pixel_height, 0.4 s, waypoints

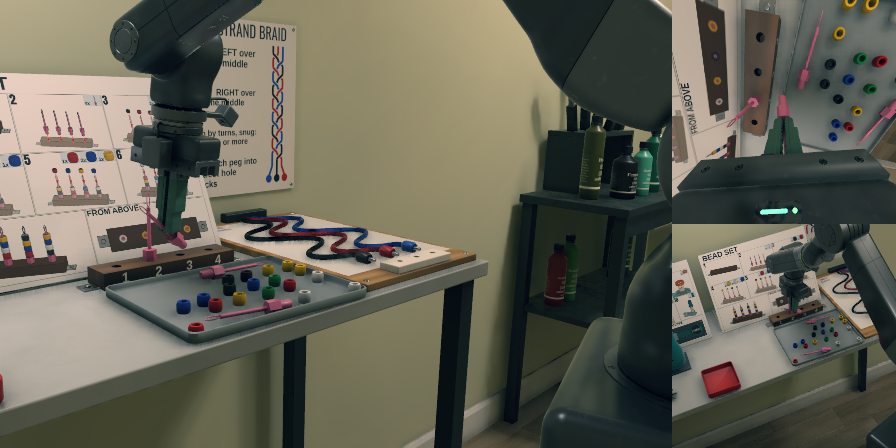R -216 182 855, -12 99 2, 87 11 -49, 4. Camera 272, 1 20 98, 100 -3 0

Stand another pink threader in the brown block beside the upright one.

R176211096459513526496
